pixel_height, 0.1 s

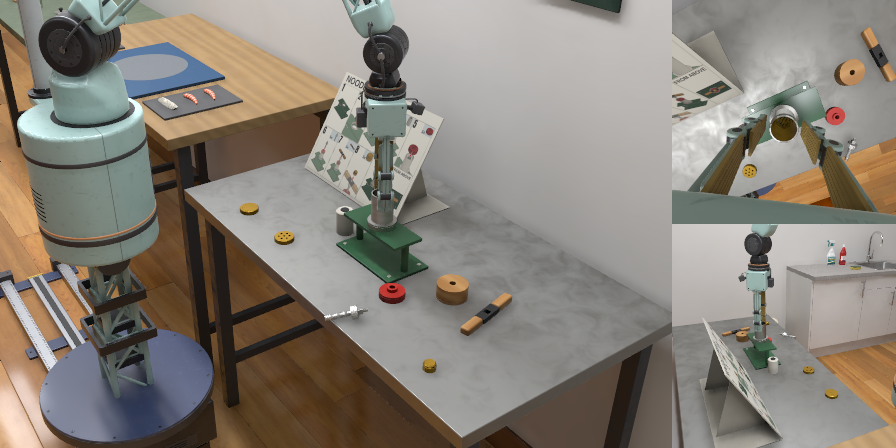R 101 858 1626, 0 100 0, 4 0 -100, 70. Camera 1030, 0 50 87, 100 1 0

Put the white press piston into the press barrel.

R381181199498485495500
